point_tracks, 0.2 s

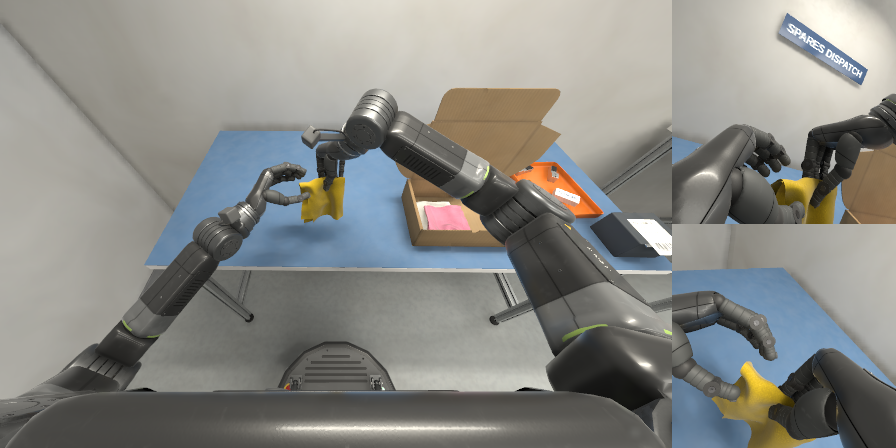R -25 -101 564, -11 70 71, -47 -66 58, 0, tips 18 40 125, 22 53 126, 3 45 125, -12 47 122, -28 49 110. L -81 -98 544, 90 -12 42, 21 96 -16, 43, tips 15 -18 124, 21 -76 125, 4 -76 125, -13 -77 122, -28 -79 110. Base. Head 0 52. Camera 1380, 0 -59 -81
0: (329.7, 136.5, 0.479)
1: (326.9, 185.1, 0.558)
2: (323.4, 180.7, 0.569)
3: (0.018, 0.040, 0.125)
4: (0.022, 0.053, 0.126)
5: (0.003, 0.045, 0.125)
6: (-0.012, 0.047, 0.122)
7: (-0.028, 0.049, 0.110)
10: (249.2, 185.1, 0.493)
11: (304.1, 195.0, 0.538)
12: (299.3, 170.6, 0.549)
13: (0.015, -0.018, 0.124)
14: (0.021, -0.076, 0.125)
15: (0.004, -0.076, 0.125)
16: (-0.013, -0.077, 0.122)
17: (-0.028, -0.079, 0.110)
base: (0.000, 0.000, 0.000)
head: (-0.001, 0.901)

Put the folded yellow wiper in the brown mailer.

0: (329.7, 136.4, 0.479)
1: (326.9, 185.1, 0.558)
2: (323.4, 180.6, 0.569)
3: (0.022, 0.082, 0.100)
4: (0.018, 0.026, 0.113)
5: (0.006, 0.035, 0.118)
6: (-0.012, 0.048, 0.122)
7: (-0.028, 0.050, 0.109)
10: (244.3, 184.5, 0.487)
11: (300.2, 194.6, 0.532)
12: (295.5, 169.8, 0.542)
13: (0.015, -0.017, 0.124)
16: (-0.012, -0.077, 0.121)
